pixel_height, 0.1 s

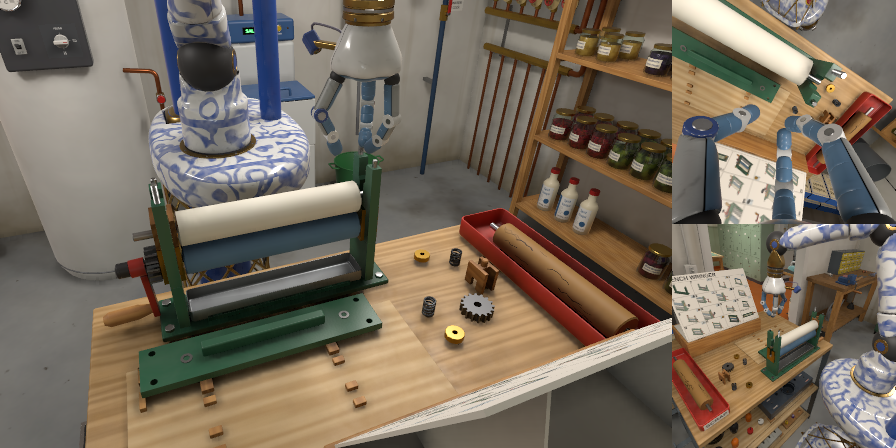R 43 235 571, 2 100 1, 93 -3 36, 24, tips 0 -39 146, 8 5 147, -9 5 147. Base. Camera 519, 1 54 84, 100 -2 0

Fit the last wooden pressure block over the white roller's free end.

R401140281t500500500i500500500m500500500 B500500500
